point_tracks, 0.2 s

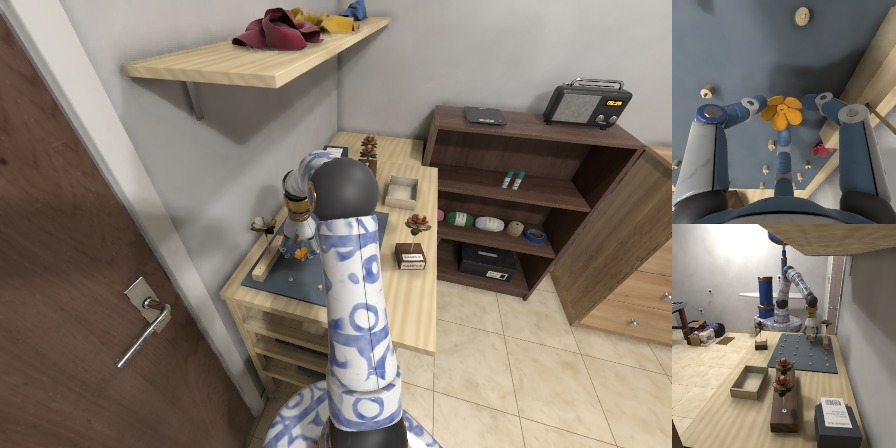R -107 86 843, -5 73 68, -82 -41 39, 45, tips 0 -30 146, 27 15 146, -27 15 147. Base. Camera 1504, 0 -76 -65
0: (298.7, 222.3, 0.762)
1: (308.6, 255.7, 0.830)
2: (292.2, 246.1, 0.856)
3: (0.000, -0.030, 0.146)
4: (0.027, 0.015, 0.146)
5: (-0.027, 0.015, 0.147)
base: (0.000, 0.000, 0.000)

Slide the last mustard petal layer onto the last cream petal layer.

0: (298.7, 220.5, 0.757)
1: (308.2, 253.9, 0.827)
2: (292.6, 244.8, 0.851)
3: (0.000, -0.029, 0.146)
4: (0.025, 0.015, 0.146)
5: (-0.025, 0.014, 0.146)
